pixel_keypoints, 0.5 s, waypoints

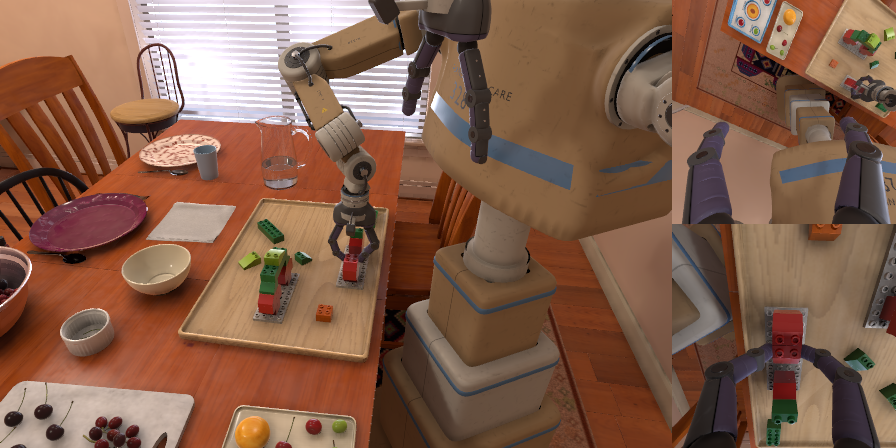R 40 75 1032, 0 84 55, -98 -10 15, 24, tips 0 -18 144, 0 23 145. L 117 -112 501, 1 84 55, -34 -51 79, 126, tips 0 75 146, 0 -74 147. Base. Camera 695, -1 -84 -55

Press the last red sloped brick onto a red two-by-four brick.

R516481500527550499505546501t500496500i500503500 L616174500 B500500500
